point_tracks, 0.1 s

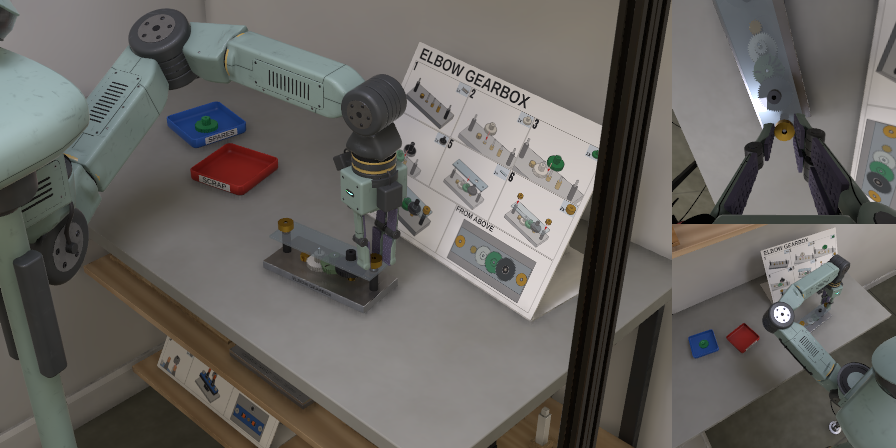R 57 43 1555, 2 84 55, 81 -33 48, 24. Base. Camera 981, -2 -83 -55
0: (373.0, 182.9, 1.489)
1: (361.1, 256.9, 1.545)
2: (384.5, 246.7, 1.566)
base: (0.000, 0.000, 0.000)

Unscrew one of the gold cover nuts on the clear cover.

0: (372.9, 182.9, 1.489)
1: (363.4, 255.9, 1.547)
2: (381.9, 247.6, 1.564)
